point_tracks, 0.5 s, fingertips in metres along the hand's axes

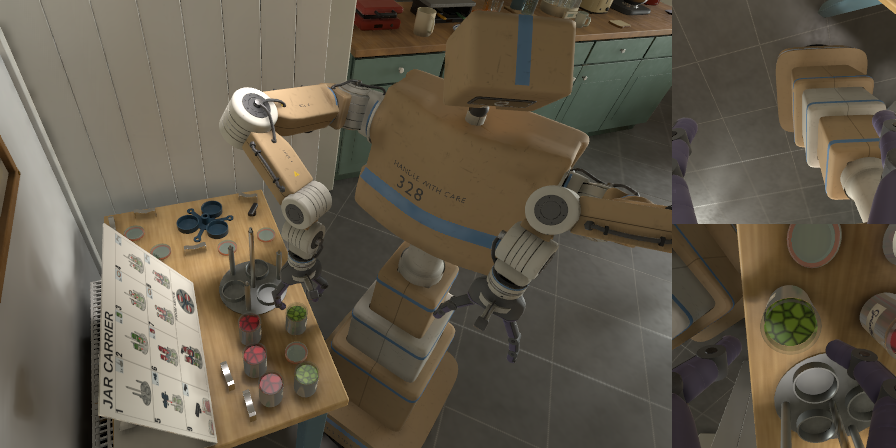R -87 182 1019, -10 71 70, -94 18 -31, 63, tips 0 -40 146, 0 39 147. L 259 206 804, -10 71 70, -82 -46 35, 126, tips 0 75 146, 0 -74 147. Base. Camera 955, 10 -71 -70
0: (300.2, 267.8, 0.935)
1: (314.7, 295.9, 1.032)
2: (281.1, 303.9, 1.006)
3 thumb: (0.000, -0.040, 0.146)
4 index: (0.000, 0.039, 0.147)
10: (497.0, 294.9, 0.721)
11: (438.5, 312.1, 0.830)
12: (511.1, 355.1, 0.779)
13 thumb: (0.000, 0.075, 0.146)
14 index: (0.000, -0.074, 0.147)
base: (0.000, 0.000, 0.000)

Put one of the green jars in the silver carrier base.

0: (297.2, 279.9, 0.954)
1: (312.0, 306.3, 1.051)
2: (278.5, 314.6, 1.025)
4 index: (0.000, 0.040, 0.147)
10: (497.0, 295.0, 0.720)
11: (438.5, 312.1, 0.830)
12: (511.0, 355.2, 0.779)
